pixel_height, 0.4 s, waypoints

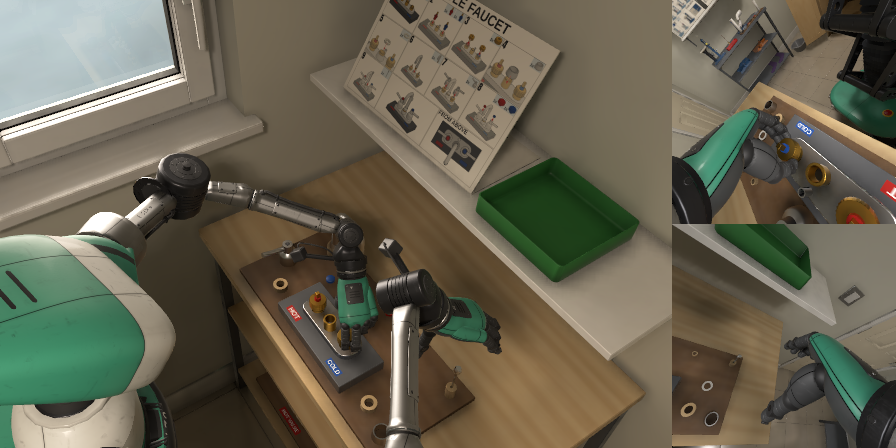R 200 910 598, 0 100 0, 95 0 31, 96, tips 15 -12 123, 21 106 124, 4 106 125, -13 107 122, -28 104 102. L 41 1147 772, -1 100 0, -17 0 99, 30, tips 17 -25 124, 24 -70 125, 6 -69 125, -10 -43 56, -22 -42 51. Base. Camera 1237, 1 73 69, 100 -2 0

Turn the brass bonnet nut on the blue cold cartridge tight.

R450342327 L346335089500601501485t501483496i499510498m500506499r500500500l501500500 B500500500
